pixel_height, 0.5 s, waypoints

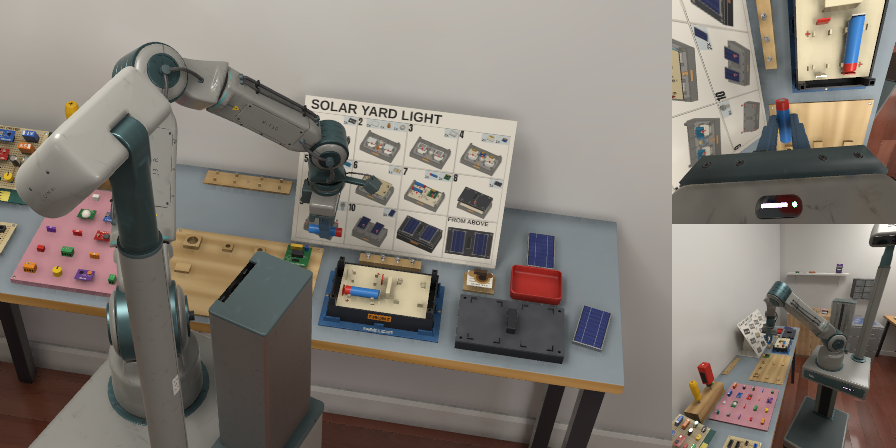R 19 1349 1422, 1 100 9, -16 9 -98, 17. Base. Camera 1453, 2 69 73, 100 -3 0

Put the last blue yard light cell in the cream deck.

R363258087491500501494 B501500500
